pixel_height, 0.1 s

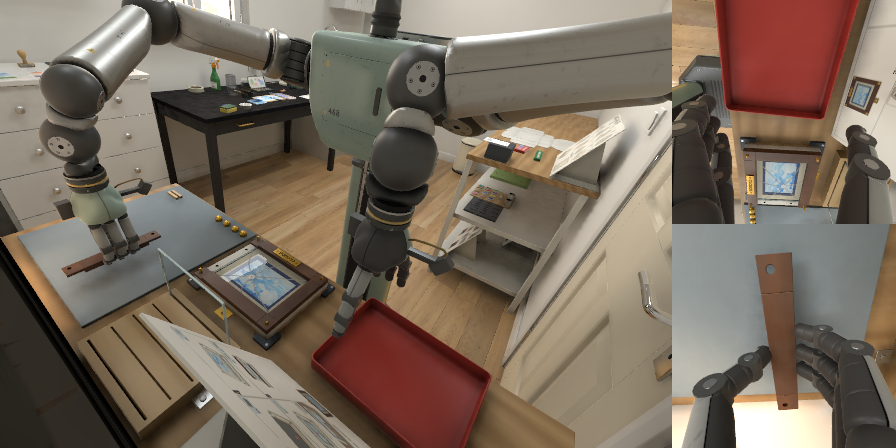R -414 439 492, 0 100 2, 80 1 -60, 22, tips 0 -21 145, 23 18 147, 0 18 147, -23 18 146. L 89 356 333, -1 100 0, -60 0 -80, 126, tips 0 76 145, 23 -74 146, 0 -74 147, -23 -70 150. Base. Camera 498, 6 56 83, 99 -11 0

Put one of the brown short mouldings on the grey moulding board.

R117256034500500501485t500517493i500490496m500490497r500490496 L367296141t500500500i500500500m500500500r500495497 B500500500
